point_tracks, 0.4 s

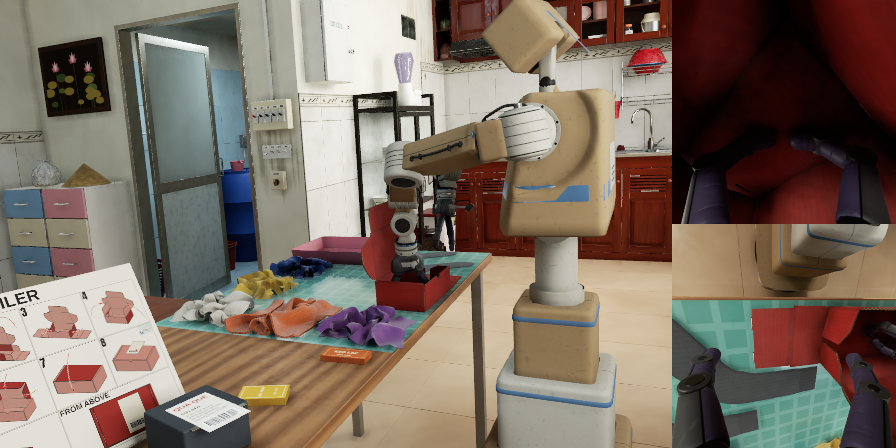R 334 71 1834, -5 100 -6, -47 -7 -88, 126, tips 0 -81 143, 0 80 143. L 205 214 1646, 10 94 32, -94 20 -29, 14, tips 0 14 127, 0 -16 129. Base. Camera 1287, -7 -98 -16
0: (444.6, 207.3, 1.841)
1: (450.1, 246.8, 1.899)
2: (435.4, 244.9, 1.770)
3: (0.000, -0.081, 0.143)
4: (0.000, 0.080, 0.143)
10: (406.1, 260.5, 1.608)
11: (403.3, 301.8, 1.641)
12: (414.4, 298.8, 1.651)
13: (0.000, 0.014, 0.127)
14: (0.000, -0.016, 0.129)
base: (0.000, 0.000, 0.000)

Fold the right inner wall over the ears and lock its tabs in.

0: (444.3, 207.4, 1.842)
1: (449.8, 247.0, 1.899)
2: (435.3, 245.1, 1.771)
3: (0.000, -0.080, 0.143)
4: (0.000, 0.081, 0.143)
10: (406.7, 263.0, 1.608)
11: (405.6, 303.9, 1.643)
12: (413.8, 301.6, 1.651)
13: (0.000, 0.013, 0.127)
14: (0.000, -0.009, 0.127)
